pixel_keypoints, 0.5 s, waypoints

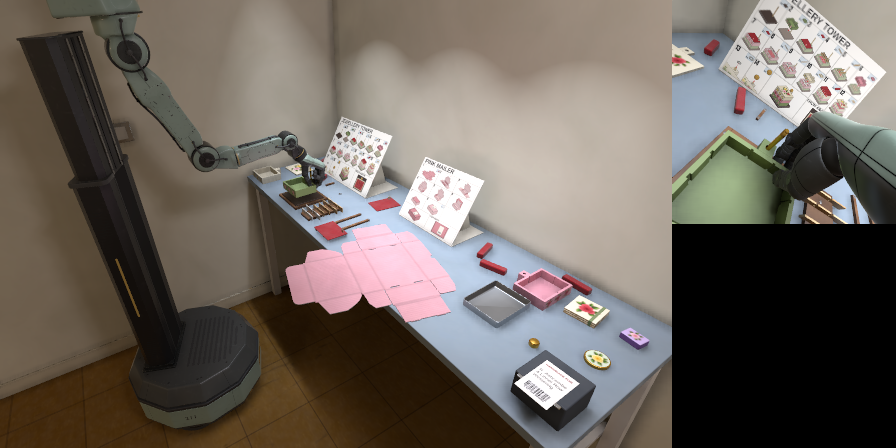R -105 -181 1808, -1 87 49, 86 -25 44, 1, tips 20 44 148, 32 64 150, 8 65 149, -14 52 67. Base. Camera 824, -5 -86 -50

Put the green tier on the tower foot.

R477412507475449509477448506t502523491i497489495m499490495r500500500 B500500500
